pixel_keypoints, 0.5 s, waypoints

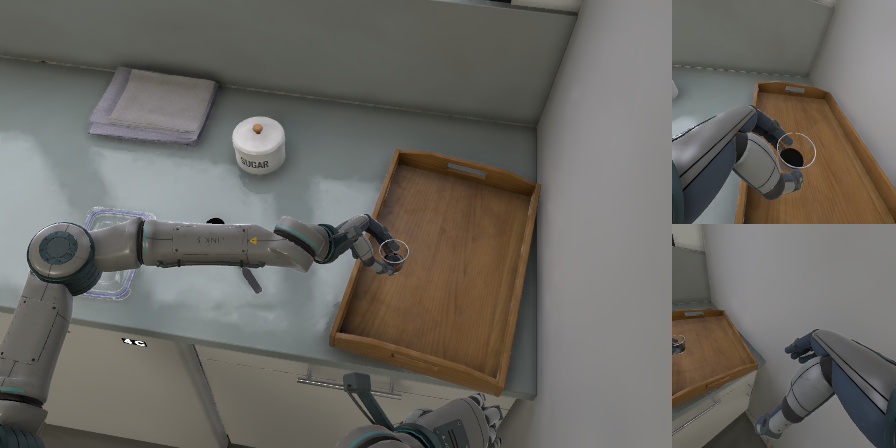R 125 235 815, -5 23 97, 96 -26 11, 93, tips 15 -10 122, 21 103 119, 4 105 123, -13 105 119, -28 101 98. L 94 56 1190, 71 55 45, -12 72 -69, 35, tips 15 -16 122, 24 -67 123, 7 -65 123, -8 -31 75, -18 -31 67. Camera 1119, 1 -57 -82

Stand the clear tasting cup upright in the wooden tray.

R624795500557807500644766500 L553496538600549550596525540t500497500i500501501m500501500r500500499l501500501
